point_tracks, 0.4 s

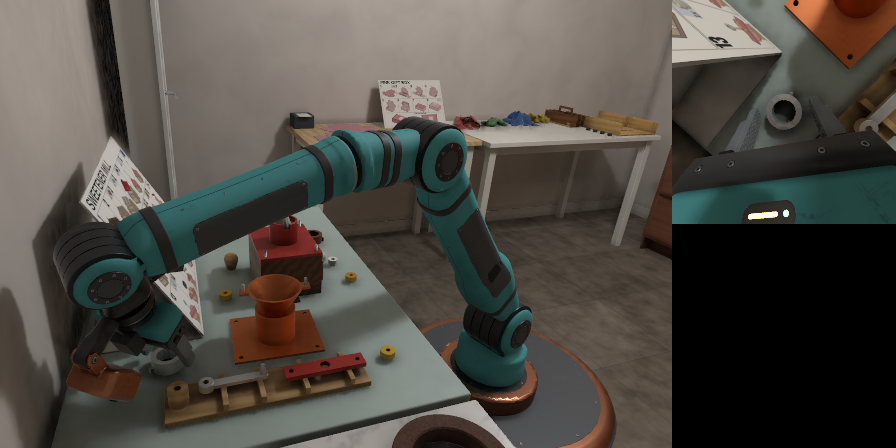R -265 200 722, 10 67 73, 95 16 -27, 68. Base. Camera 506, 4 -92 -39
0: (133.6, 309.9, 0.634)
1: (142.0, 344.5, 0.734)
2: (189.7, 357.4, 0.710)
base: (0.000, 0.000, 0.000)

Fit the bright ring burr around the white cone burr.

0: (133.2, 309.7, 0.634)
1: (149.8, 346.5, 0.730)
2: (181.0, 354.9, 0.714)
